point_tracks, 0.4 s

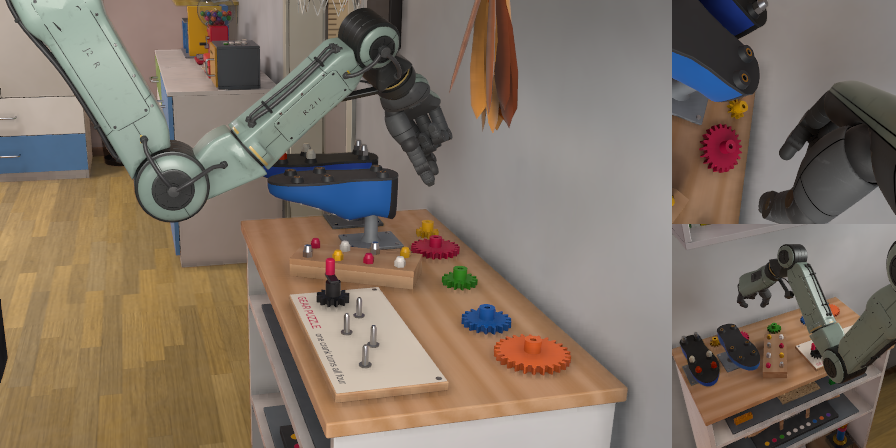R 150 -87 1358, 40 89 20, 22 -31 92, 24, tips 19 26 149, 20 86 150, 8 52 90, -14 48 80. Base. Camera 508, 1 -95 -32
0: (399.1, 99.7, 1.334)
1: (426.5, 172.1, 1.338)
2: (429.9, 165.3, 1.379)
3: (0.019, 0.026, 0.149)
4: (0.020, 0.086, 0.150)
5: (0.008, 0.052, 0.090)
6: (-0.014, 0.048, 0.080)
base: (0.000, 0.000, 0.000)

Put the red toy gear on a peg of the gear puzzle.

0: (405.1, 114.2, 1.362)
1: (429.6, 185.9, 1.367)
2: (432.6, 178.8, 1.408)
3: (0.020, 0.027, 0.149)
4: (0.020, 0.087, 0.150)
